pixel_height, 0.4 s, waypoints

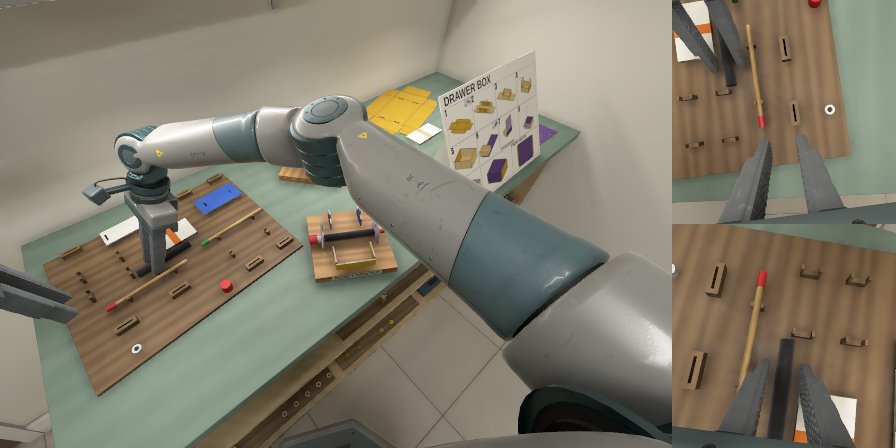R -392 552 367, -26 93 -27, -71 0 70, 33. L -437 454 216, 15 98 14, 70 0 -72, 28. Base. Camera 577, 0 76 65, 100 0 0

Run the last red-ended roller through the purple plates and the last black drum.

R153261024501499500476 L061305123 B500500500
